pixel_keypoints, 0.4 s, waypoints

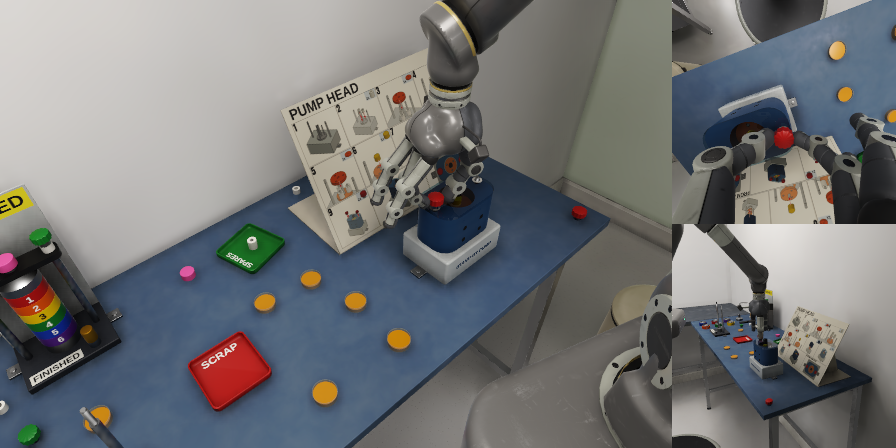R 169 -50 818, 3 74 67, -96 22 -20, 22, tips 0 -24 175, 30 95 176, 0 21 178, -30 94 176. Base. Camera 703, -7 -73 -68

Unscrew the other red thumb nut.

R606363501608447507589464491t500498500i500500500m500502500r500500500 B500500500
